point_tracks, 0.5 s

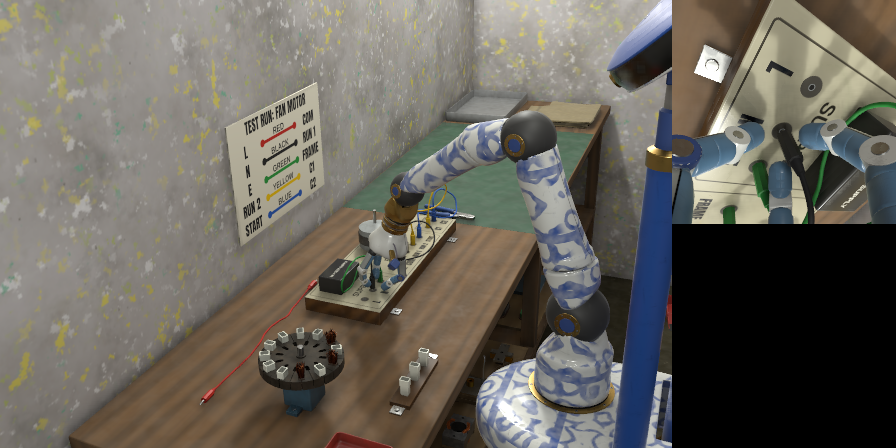R 91 128 1662, -24 81 54, -86 -43 26, 28, tips 0 -25 146, 20 10 145, -18 7 145. Base. Camera 866, -6 -91 -41
0: (389.2, 237.3, 1.597)
1: (383.6, 283.5, 1.656)
2: (365.3, 274.0, 1.668)
3: (0.000, -0.025, 0.146)
4: (0.020, 0.010, 0.145)
5: (-0.018, 0.007, 0.145)
base: (0.000, 0.000, 0.000)

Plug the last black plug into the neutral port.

0: (378.6, 230.4, 1.606)
1: (385.0, 279.8, 1.652)
2: (361.8, 272.2, 1.674)
4: (0.021, 0.012, 0.147)
5: (-0.028, 0.019, 0.148)
